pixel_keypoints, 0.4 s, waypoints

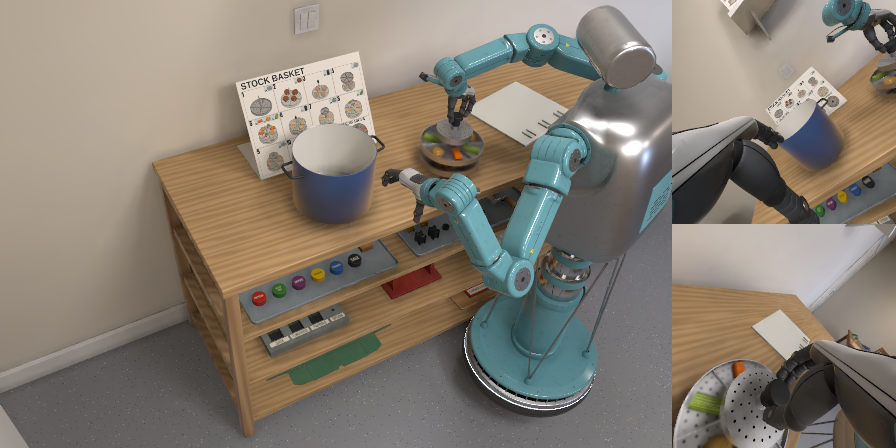R 373 -333 1935, -3 71 70, 74 -46 50, 41, tips 15 18 125, 24 75 125, 6 75 125. L 163 -60 1539, -23 47 85, 54 79 -28, 96, tips 15 12 123, 21 -106 124, 4 -106 125. Base. Camera 2128, 3 -71 -70

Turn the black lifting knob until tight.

R626287500613344498625330503t501500500i500501500m500501500 L582422500579490500552435500 B500500500
